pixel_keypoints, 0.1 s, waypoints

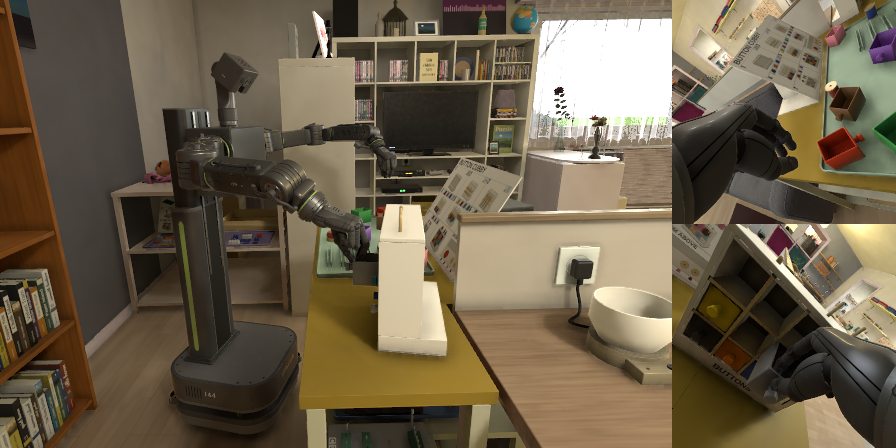R 37 65 777, 24 95 21, 95 -19 -26, 0, tips 12 34 104, 20 44 105, 5 45 105, -9 35 47, -18 35 43. L 203 -197 1586, 10 98 16, -58 -8 81, 6, tips 12 -31 104, 20 -48 105, 5 -49 105, -8 -34 55, -18 -33 50. Base. Camera 1200, -2 -96 -27

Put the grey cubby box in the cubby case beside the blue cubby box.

R507466503527551497535547496t500511496i499495499m499494497r501499501l500500500 L547381500548426497550426503t500500500i500500500m500500500r500500500l500500500 B500500500
